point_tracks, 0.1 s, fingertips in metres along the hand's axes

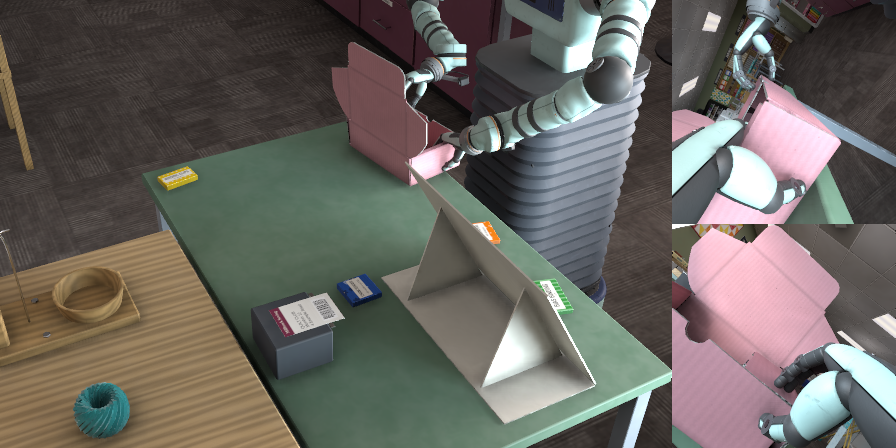R 169 -296 2143, -43 90 10, -66 -23 -72, 32, tips 13 21 103, 18 62 105, 5 69 105. L 250 -141 2013, -31 72 62, 54 68 -51, 4, tips 14 -30 104, 23 -46 104, 3 -47 105. Base. Camera 1901, 0 -81 -59
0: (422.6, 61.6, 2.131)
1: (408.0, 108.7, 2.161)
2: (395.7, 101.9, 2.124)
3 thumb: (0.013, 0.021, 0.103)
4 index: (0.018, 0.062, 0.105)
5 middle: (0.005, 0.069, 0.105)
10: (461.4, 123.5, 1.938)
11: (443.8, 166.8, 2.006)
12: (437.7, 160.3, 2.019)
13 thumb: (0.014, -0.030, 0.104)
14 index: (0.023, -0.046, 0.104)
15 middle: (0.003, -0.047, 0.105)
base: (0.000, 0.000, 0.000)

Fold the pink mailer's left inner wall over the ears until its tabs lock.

0: (421.1, 63.3, 2.128)
1: (404.5, 109.4, 2.155)
2: (395.2, 104.5, 2.129)
3 thumb: (0.013, 0.022, 0.103)
4 index: (0.018, 0.058, 0.104)
5 middle: (0.004, 0.061, 0.105)
10: (458.5, 125.7, 1.928)
11: (439.9, 167.3, 2.002)
12: (435.2, 161.6, 2.012)
13 thumb: (0.016, -0.055, 0.092)
14 index: (0.017, -0.032, 0.097)
15 middle: (0.004, -0.041, 0.101)
